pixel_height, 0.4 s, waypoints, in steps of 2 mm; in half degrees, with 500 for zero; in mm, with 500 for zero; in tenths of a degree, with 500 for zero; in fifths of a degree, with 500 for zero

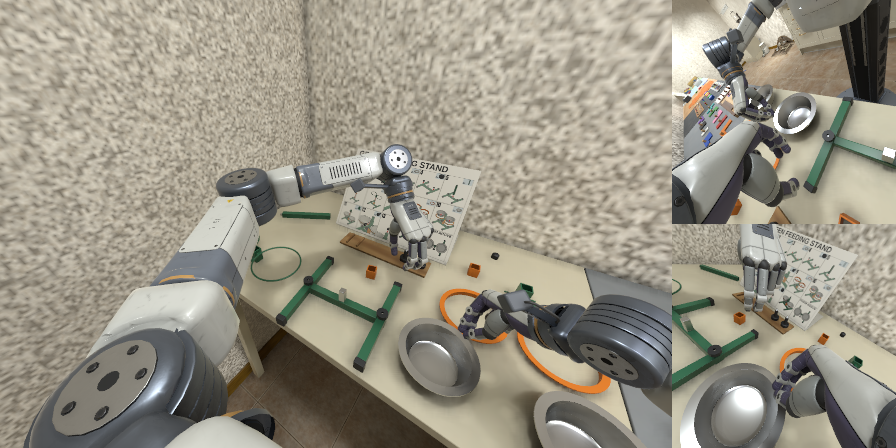R 259 424 263, -34 94 7, 22 0 98, 0, tips 16 41 123, 24 50 125, 6 49 124, -10 41 61, -21 40 55. L 158 375 420, -2 100 1, -45 -2 90, 37, tips 15 -21 124, 24 -73 125, 7 -74 125, -10 -40 66, -21 -39 59. Base. Head 42 34. Camera 1365, 0 55 83, 100 0 0

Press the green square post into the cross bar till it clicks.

R468330470t500503499i499498499m499501500r500499500l500500501 L390247497503465500499t500500500i500500500m500501500r500500501l500500500 B500500500 E499500
